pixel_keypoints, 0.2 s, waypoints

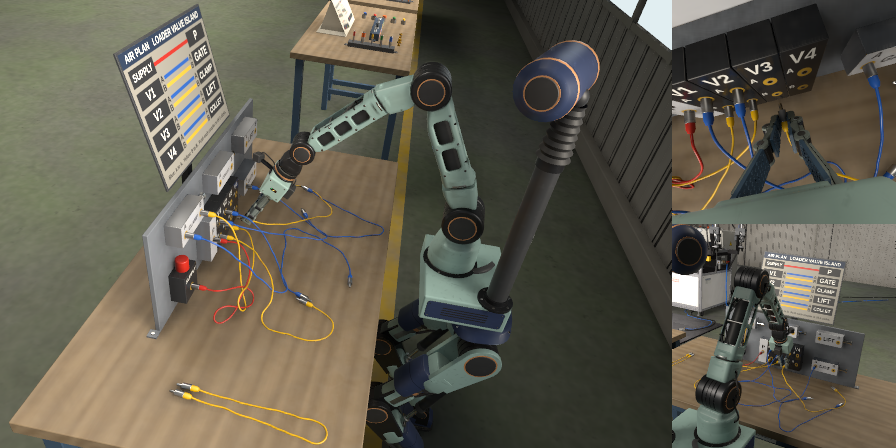R -244 -24 1467, -58 61 55, 16 -58 80, 12. Base. Camera 955, 11 -80 -59

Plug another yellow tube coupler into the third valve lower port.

R430445500408489503411482497 B500500500
